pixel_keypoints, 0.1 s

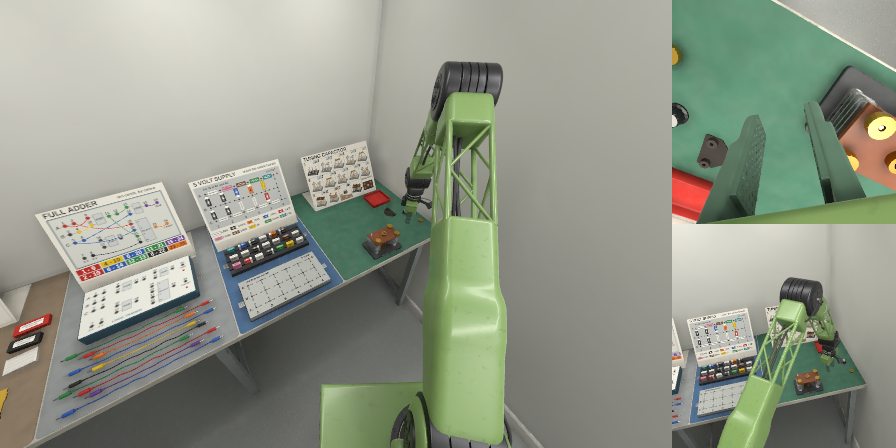R 344 -20 1189, 5 70 71, -31 69 -66, 34. Base. Head -1 44. Camera 919, 0 -73 -69

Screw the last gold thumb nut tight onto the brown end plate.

R578463527573485527576496526 B500500500 E499500
